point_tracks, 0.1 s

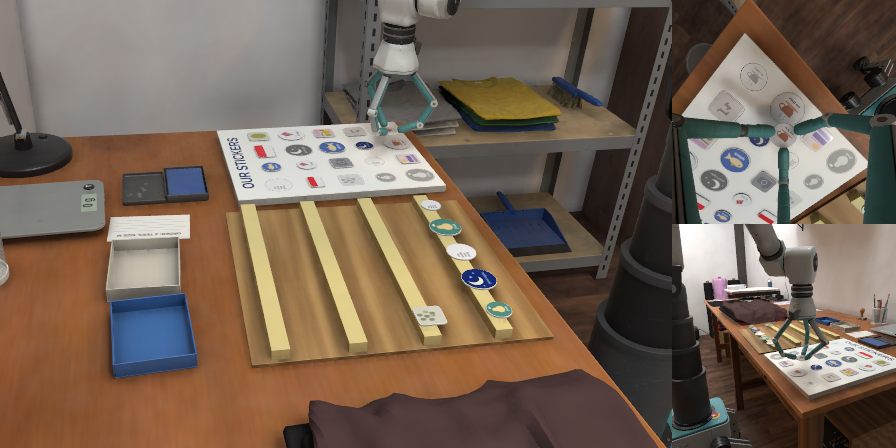R 103 -164 1505, -5 86 50, 49 46 -74, 28, tips 0 -19 166, 19 10 167, -18 10 167. Base. Camera 636, 6 -86 -50
0: (392.9, 82.0, 1.445)
1: (380.8, 135.5, 1.522)
2: (394.0, 144.8, 1.487)
3: (0.000, -0.019, 0.166)
4: (0.019, 0.010, 0.167)
5: (-0.018, 0.010, 0.167)
base: (0.000, 0.000, 0.000)

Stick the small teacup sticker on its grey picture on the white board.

0: (390.8, 76.0, 1.502)
1: (381.1, 129.0, 1.575)
2: (389.9, 135.1, 1.550)
3: (0.000, -0.011, 0.162)
4: (0.006, 0.003, 0.161)
5: (-0.006, 0.004, 0.161)
